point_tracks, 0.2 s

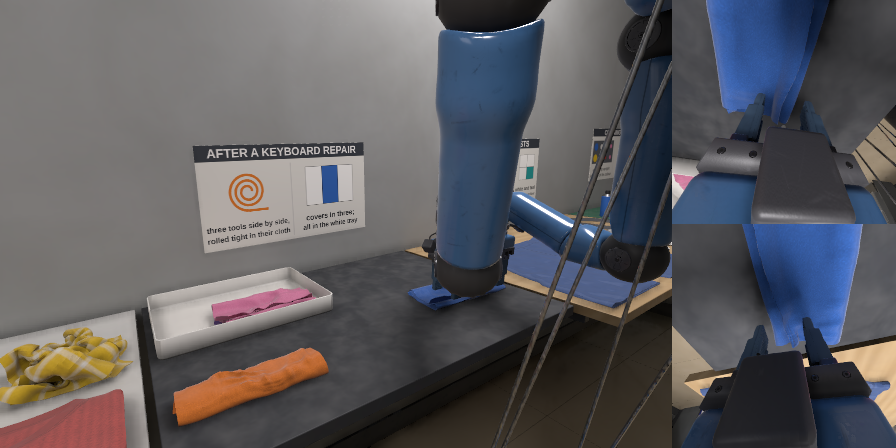R 415 142 963, 1 97 25, -49 -21 84, 52. L 278 163 889, 1 97 24, 50 21 -84, 52. Base. Camera 388, -4 -98 -20
0: (492.8, 233.0, 0.933)
1: (499.9, 280.1, 0.933)
2: (477.2, 271.2, 0.993)
10: (449.2, 242.1, 0.860)
11: (457.1, 293.4, 0.859)
12: (435.3, 282.9, 0.920)
base: (0.000, 0.000, 0.000)

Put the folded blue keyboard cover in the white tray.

0: (490.4, 236.7, 0.936)
1: (498.2, 283.8, 0.934)
2: (475.8, 275.0, 0.995)
10: (448.9, 245.7, 0.867)
11: (457.2, 296.7, 0.863)
12: (435.8, 286.5, 0.925)
